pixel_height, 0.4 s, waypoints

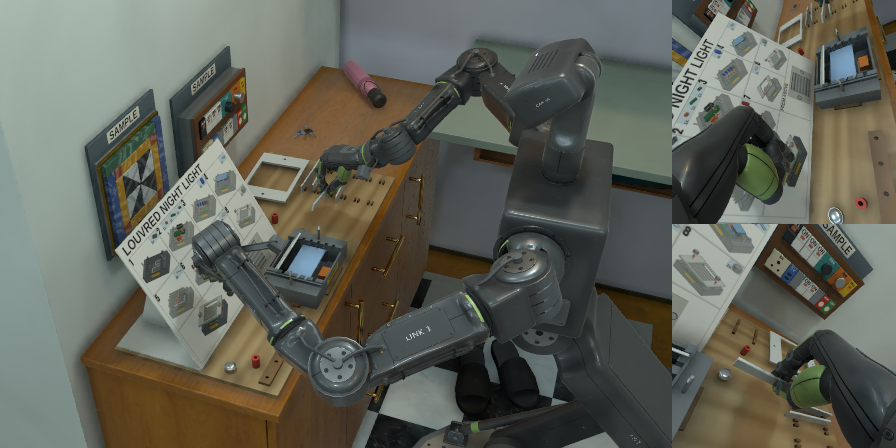R -4 1061 1531, -27 95 15, -83 -30 47, 0, tips 14 40 124, 24 52 126, 7 54 125, -10 43 56, -22 42 51. L -186 1037 1154, 0 100 0, 18 0 -98, 0, tips 21 -44 80, 18 -46 124, 6 -44 74, -10 -40 66, -23 -39 60. Base. Camera 1181, 1 61 80, 100 -2 0

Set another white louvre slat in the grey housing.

R305223107511493520501t503522491i497488495m499489494r500500500l501499500 L227290144500500500500t501499500i500498500m500501500r500500500l500500500 B500500500
